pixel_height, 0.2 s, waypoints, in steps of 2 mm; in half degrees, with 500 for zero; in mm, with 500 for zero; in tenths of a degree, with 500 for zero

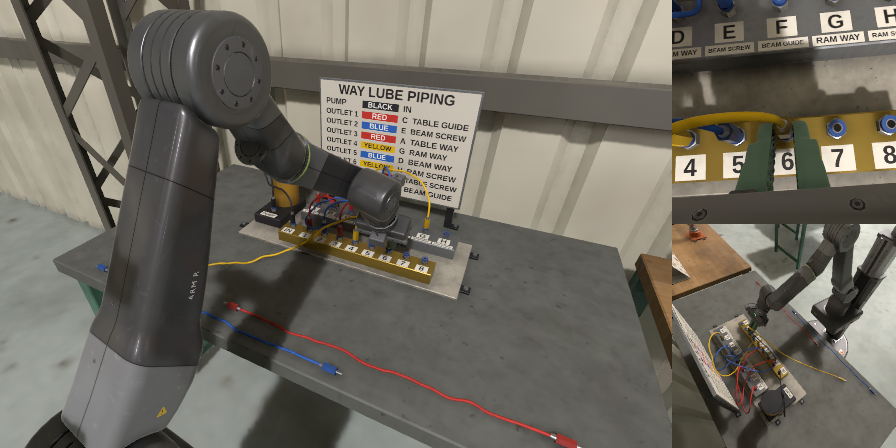R 124 481 685, 23 83 51, 90 2 -43, 13. Base. Camera 1356, 0 53 85, 100 0 0

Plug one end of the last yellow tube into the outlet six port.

R387244433499500501487 B500500500
